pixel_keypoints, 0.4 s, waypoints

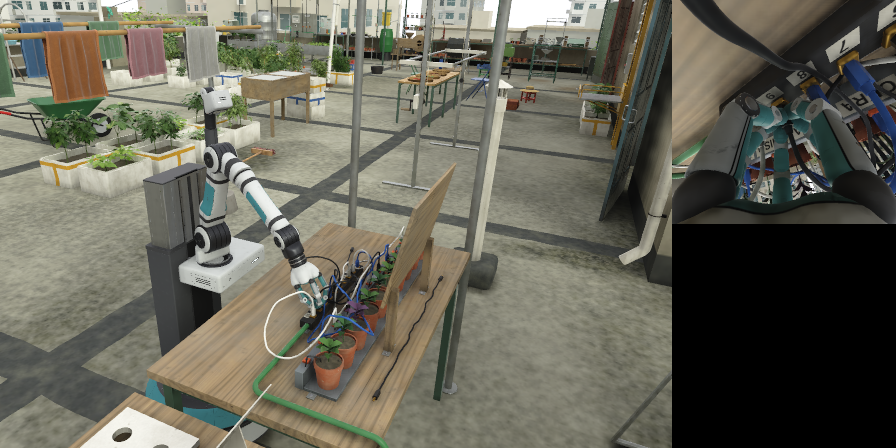R -62 270 1684, 40 90 14, 80 -27 -54, 7, tips 0 -6 138, 10 -2 144, 10 10 143, -12 9 143, -10 -2 144. Base. Camera 983, 3 -92 -40

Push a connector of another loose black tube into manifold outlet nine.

R467577504476626507488622500t500521482i457513451m473467458r528468459l543513451 B500500500
